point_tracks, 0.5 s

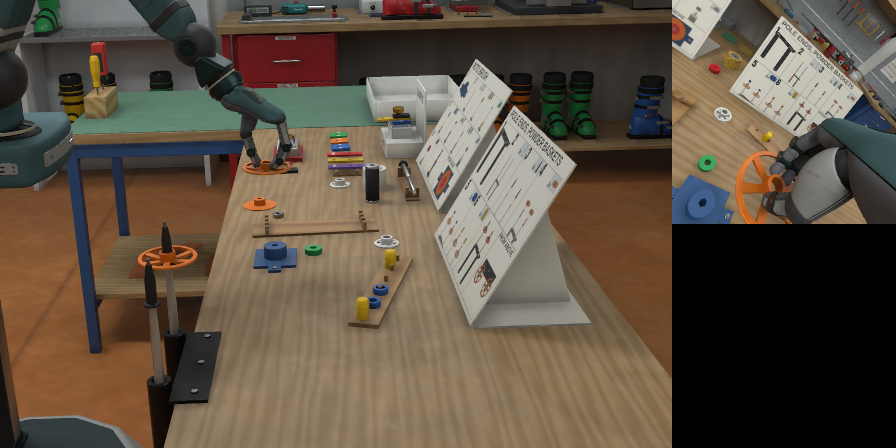R -125 -114 1619, 2 94 34, 98 5 -21, 17, tips 15 30 124, 24 62 125, 6 62 125. Base. Camera 631, -2 -94 -33
0: (261.8, 93.2, 1.578)
1: (255.4, 159.0, 1.623)
2: (274.9, 159.8, 1.615)
3: (0.015, 0.030, 0.124)
4: (0.024, 0.062, 0.125)
5: (0.006, 0.062, 0.125)
base: (0.000, 0.000, 0.000)

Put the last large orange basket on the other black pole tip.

0: (235.8, 95.9, 1.456)
1: (234.1, 166.9, 1.500)
2: (245.3, 168.3, 1.491)
3: (0.016, 0.043, 0.120)
4: (0.023, 0.056, 0.123)
5: (0.006, 0.056, 0.123)
